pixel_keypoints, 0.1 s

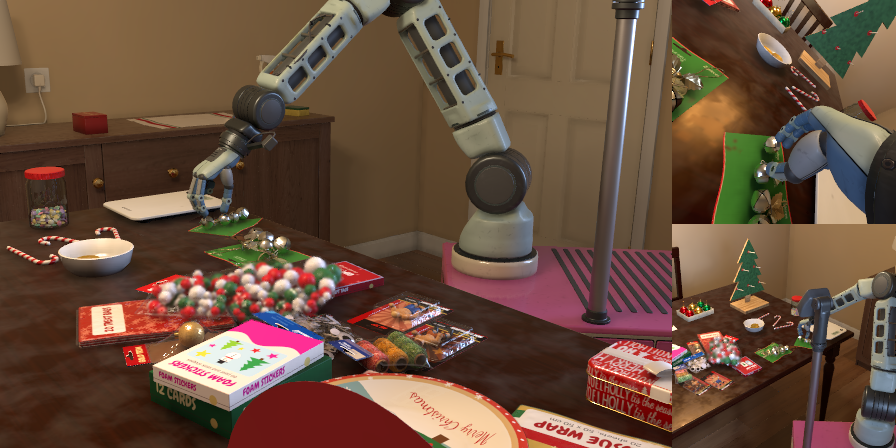R -237 -30 1451, -2 97 25, -84 12 -53, 28, tips 12 19 105, 20 60 105, 5 59 105, -8 34 55, -18 33 50. Camera 387, 1 -97 -26

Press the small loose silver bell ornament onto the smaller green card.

R377383502389473503368477500t500499500i500500500m500500500r500500500l500500500
